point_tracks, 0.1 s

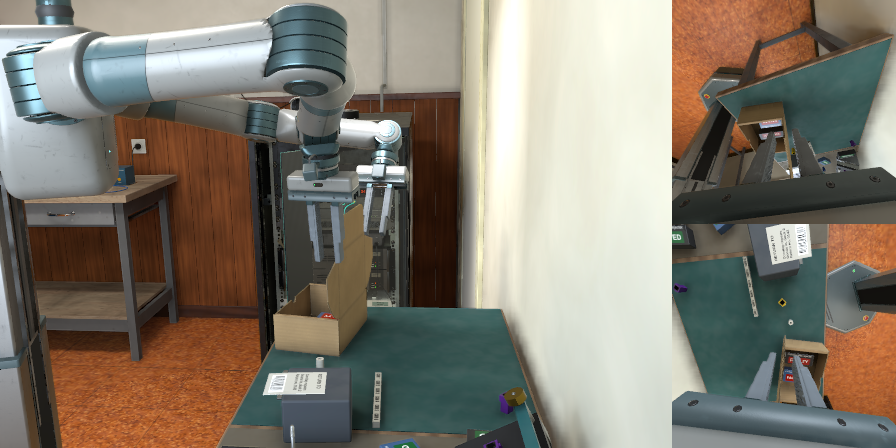R -13 61 1240, 8 93 35, -94 -5 34, 30. L 94 14 1552, -16 93 -34, 95 5 -31, 30. Base. Camera 1418, -3 -97 -22
0: (323.1, 195.9, 1.197)
1: (340.3, 254.7, 1.231)
2: (316.4, 253.0, 1.248)
10: (379.9, 184.3, 1.594)
11: (383.4, 229.0, 1.545)
12: (363.5, 228.0, 1.560)
base: (0.000, 0.000, 0.000)

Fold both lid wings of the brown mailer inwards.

0: (324.5, 196.9, 1.197)
1: (341.4, 255.7, 1.231)
2: (317.2, 254.1, 1.247)
10: (379.8, 184.3, 1.594)
11: (383.3, 229.0, 1.545)
12: (363.4, 228.0, 1.561)
